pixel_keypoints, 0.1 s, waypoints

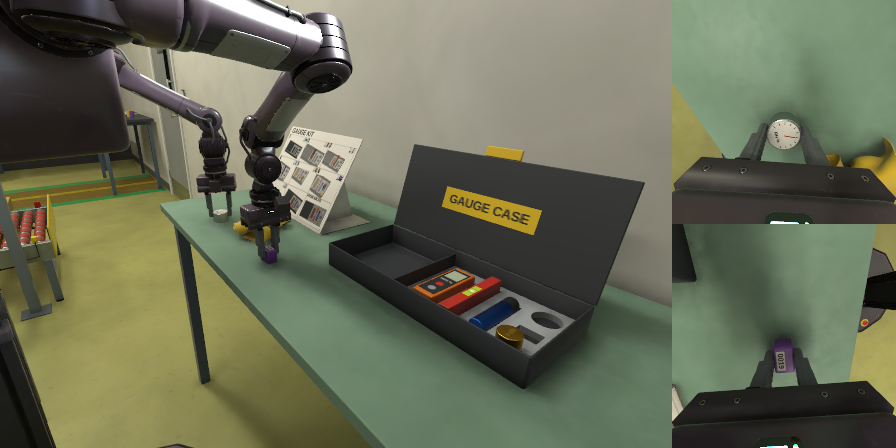R -166 65 895, -1 93 36, -77 22 -60, 27. L -368 -38 1159, 0 93 36, 99 -5 14, 46. Base. Camera 1229, 1 -93 -36

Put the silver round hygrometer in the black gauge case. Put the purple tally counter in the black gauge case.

R429461495436530487428533504 L380420496393475496375477497 B499500500
